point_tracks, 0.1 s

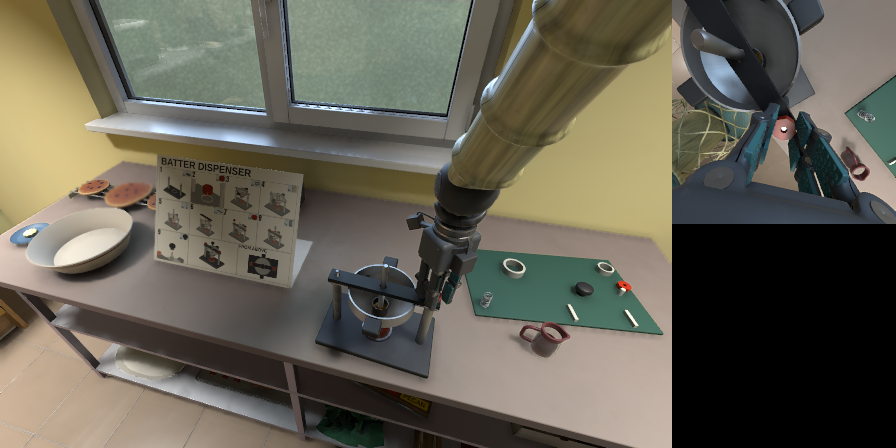R 186 127 600, -1 79 62, 92 -24 32, 24. Base. Camera 663, 0 -78 -63
0: (447.9, 242.8, 0.526)
1: (423.8, 294.0, 0.593)
2: (443.1, 286.8, 0.607)
base: (0.000, 0.000, 0.000)

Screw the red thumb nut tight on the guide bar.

0: (446.7, 242.9, 0.528)
1: (428.7, 292.1, 0.598)
2: (438.2, 289.3, 0.603)
